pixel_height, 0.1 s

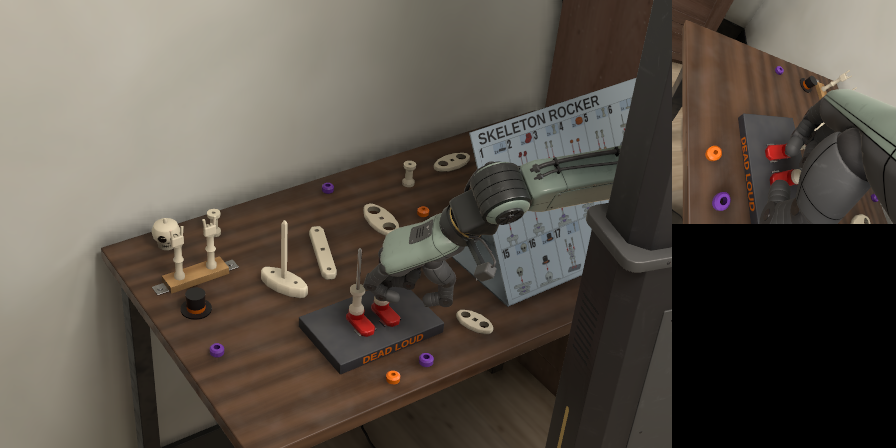R 152 1102 1291, 9 98 17, -98 6 17, 19, tips 22 29 128, 23 82 130, 8 53 89, -14 48 79. Base. Camera 1216, 2 60 80, 100 -3 0

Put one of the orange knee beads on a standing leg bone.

R405327075505484503499t500502500i500498500m501500500r500500499 B500500500
